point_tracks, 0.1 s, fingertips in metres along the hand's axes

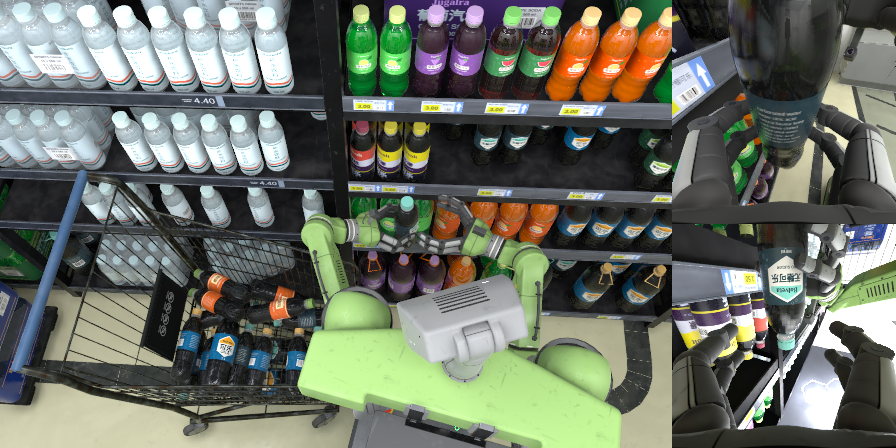R 246 -10 1479, -88 -40 27, -48 80 -37, 102, tips 18 -59 147, 18 59 147, -18 59 147, -18 -59 147. L 191 9 1587, 94 -4 34, 20 87 -45, 52, tips 18 34 146, 18 -35 146, -18 -36 146, -18 36 146. Base. Camera 2432, -5 -46 -88
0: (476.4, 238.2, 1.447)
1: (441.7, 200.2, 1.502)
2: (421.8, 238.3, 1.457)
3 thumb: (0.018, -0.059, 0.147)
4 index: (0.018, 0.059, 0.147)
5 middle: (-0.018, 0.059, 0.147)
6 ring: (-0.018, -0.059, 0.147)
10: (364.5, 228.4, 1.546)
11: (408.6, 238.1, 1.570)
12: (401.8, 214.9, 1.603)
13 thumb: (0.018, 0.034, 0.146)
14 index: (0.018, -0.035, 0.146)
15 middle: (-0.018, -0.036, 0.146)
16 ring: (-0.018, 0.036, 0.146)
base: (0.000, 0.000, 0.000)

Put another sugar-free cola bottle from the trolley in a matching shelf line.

0: (464.6, 238.1, 1.448)
1: (431.9, 201.2, 1.504)
2: (411.9, 232.1, 1.468)
3 thumb: (0.018, -0.047, 0.147)
4 index: (0.018, 0.049, 0.147)
5 middle: (-0.018, 0.049, 0.147)
6 ring: (-0.018, -0.049, 0.147)
10: (364.4, 228.3, 1.545)
11: (407.9, 235.6, 1.573)
12: (402.4, 217.0, 1.599)
13 thumb: (0.018, 0.000, 0.133)
14 index: (0.018, 0.015, 0.122)
15 middle: (-0.018, 0.015, 0.122)
16 ring: (-0.018, -0.014, 0.123)
